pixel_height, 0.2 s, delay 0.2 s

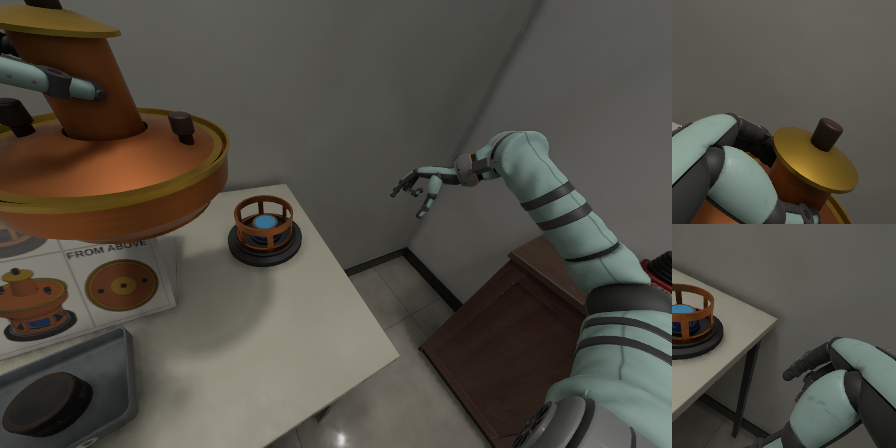R 204 265 409, -40 88 -26, -54 0 84, 47, tips 13 -1 105, 13 79 106, 6 37 62. L -195 60 202, 59 34 73, 78 0 -63, 44, tips 12 -10 104, 17 -66 105, 3 -67 105. Base. Head -32 26. Camera 424, 11 65 75, 99 -16 0

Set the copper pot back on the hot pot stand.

R406202159500500500499t500501500i500500500m500500500 L195102347500500500485t505465490i501522495m501513497 B500500500
